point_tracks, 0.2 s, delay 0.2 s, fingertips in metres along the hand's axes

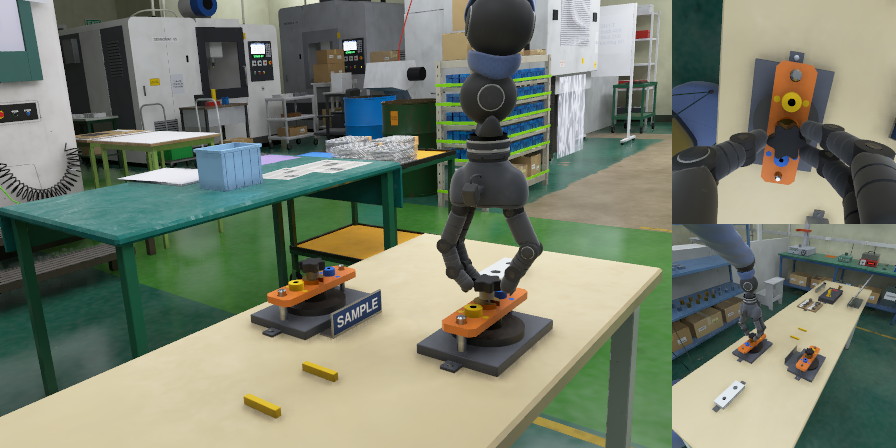R 226 79 909, 6 97 24, -82 -9 57, 36, tips 0 -30 177, 15 28 178, -15 29 178. Base. Camera 417, -6 -97 -25
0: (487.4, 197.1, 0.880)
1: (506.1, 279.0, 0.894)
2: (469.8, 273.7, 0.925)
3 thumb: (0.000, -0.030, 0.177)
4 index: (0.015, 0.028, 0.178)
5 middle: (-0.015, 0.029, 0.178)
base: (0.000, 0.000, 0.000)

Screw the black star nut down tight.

0: (486.0, 197.5, 0.879)
1: (491.5, 281.0, 0.890)
2: (481.1, 273.0, 0.926)
3 thumb: (0.000, -0.008, 0.168)
4 index: (0.015, 0.012, 0.173)
5 middle: (-0.015, 0.012, 0.173)
